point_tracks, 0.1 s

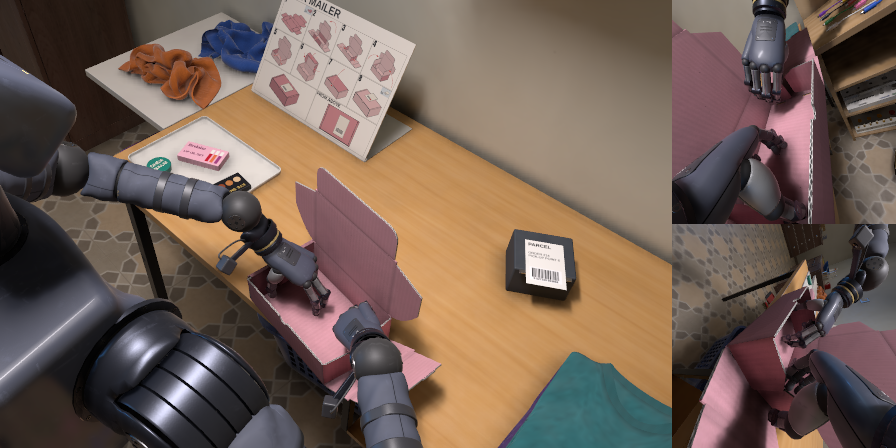R 57 213 1077, 39 32 86, -65 -57 50, 35, tips 15 20 124, 20 71 126, 4 68 125, -13 69 121, -28 73 110. L -79 148 1167, -2 68 73, -94 -26 21, 78, tips 15 1 124, 24 -93 126, 6 -91 125, -10 -40 67, -21 -39 60. Base. Camera 1752, 4 -68 -73
0: (341.5, 330.3, 0.974)
1: (377.3, 351.5, 1.064)
2: (356.7, 330.9, 1.091)
3: (0.015, 0.020, 0.124)
4: (0.020, 0.071, 0.126)
5: (0.004, 0.068, 0.125)
6: (-0.013, 0.069, 0.121)
7: (-0.028, 0.073, 0.110)
10: (292.7, 259.8, 1.079)
11: (271.3, 291.8, 1.177)
12: (318.1, 306.3, 1.156)
13: (0.015, 0.001, 0.124)
14: (0.024, -0.093, 0.126)
15: (0.006, -0.091, 0.125)
16: (-0.010, -0.040, 0.067)
17: (-0.021, -0.039, 0.060)
base: (0.000, 0.000, 0.000)

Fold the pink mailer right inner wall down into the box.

0: (345.2, 320.2, 0.950)
1: (376.5, 349.6, 1.039)
2: (352.4, 326.6, 1.069)
3: (0.015, 0.018, 0.125)
4: (0.021, 0.075, 0.126)
5: (0.004, 0.075, 0.125)
6: (-0.013, 0.076, 0.122)
7: (-0.027, 0.078, 0.110)
10: (292.6, 263.2, 1.089)
11: (271.2, 295.0, 1.186)
12: (316.5, 309.2, 1.167)
13: (0.016, -0.006, 0.125)
15: (0.005, -0.100, 0.126)
16: (-0.010, -0.040, 0.066)
